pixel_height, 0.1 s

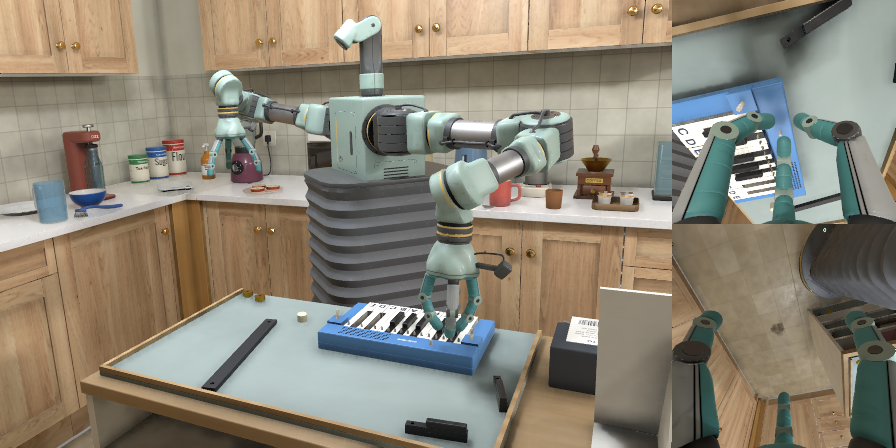R -318 228 1727, 0 100 0, 32 0 -95, 142, tips 0 -82 147, 71 41 147, -71 41 147. L 179 411 938, -6 100 -4, -13 -5 -99, 26, tips 0 21 147, 18 -10 146, -18 -10 146. Base. Camera 505, -1 23 97, 100 4 0

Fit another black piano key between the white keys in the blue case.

R232167277 L460330093502442499501t500500500i500500500m500500500 B500500500
